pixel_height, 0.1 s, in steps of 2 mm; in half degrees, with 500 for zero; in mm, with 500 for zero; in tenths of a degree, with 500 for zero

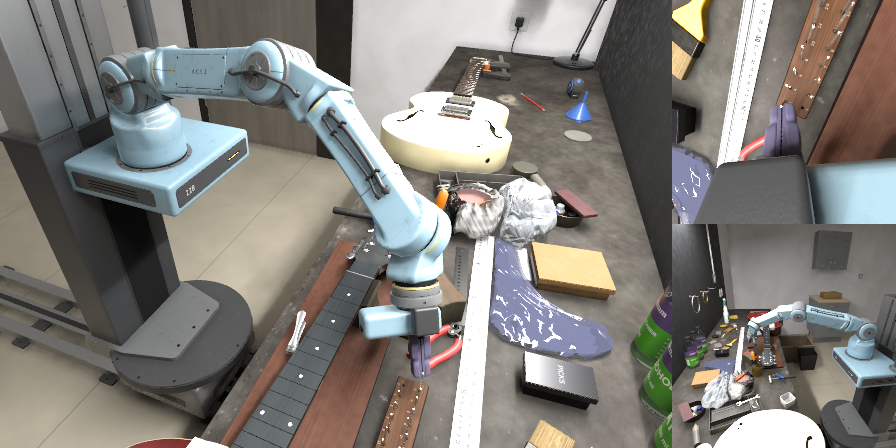R 126 516 378, 9 86 -50, -99 2 -15, 0. Base. Camera 1358, 1 59 81, 100 -2 0

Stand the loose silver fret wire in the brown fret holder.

R419367419 B500500500
